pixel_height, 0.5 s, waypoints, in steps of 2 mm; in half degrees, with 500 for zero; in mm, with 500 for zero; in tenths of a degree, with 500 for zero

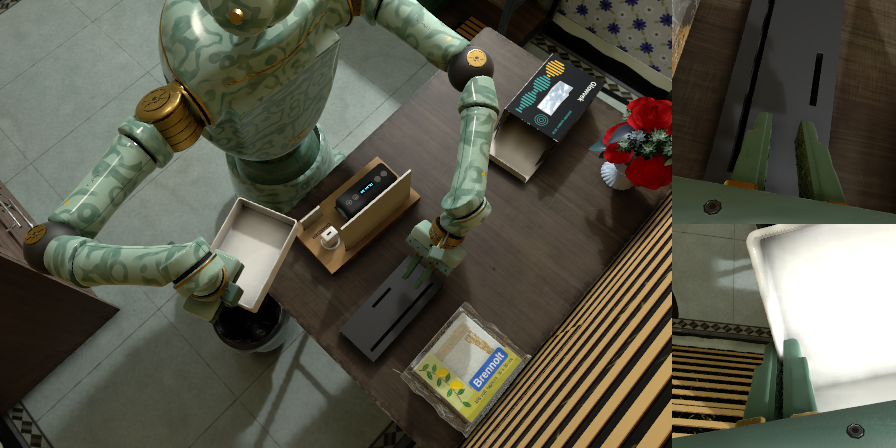R -256 899 211, 0 100 0, 42 0 91, 2. L 98 1045 285, -45 76 -46, -72 0 69, 20. Base. Camera 1857, -6 93 37, 100 6 0

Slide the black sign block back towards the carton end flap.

R229299479500500500502 L413279393500500500500 B500500500
